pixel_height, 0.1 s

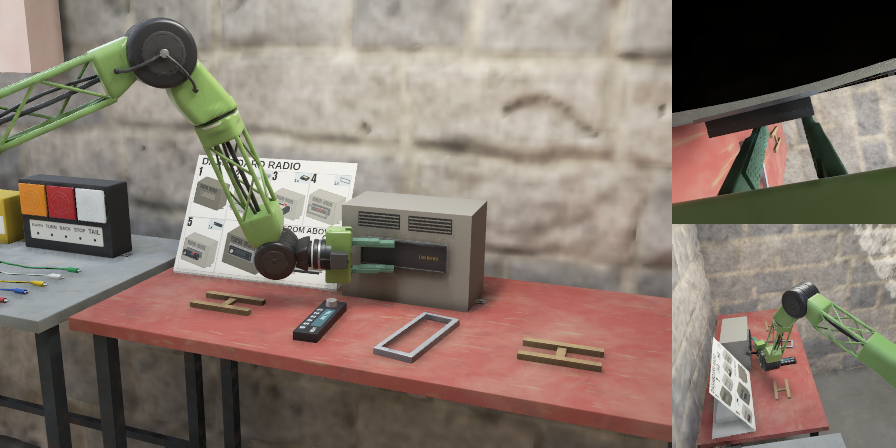R 116 439 1437, 100 2 -6, 2 -100 -1, 43. Base. Camera 550, 0 25 97, 100 1 0

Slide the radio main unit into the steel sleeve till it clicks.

R376258107499507519500
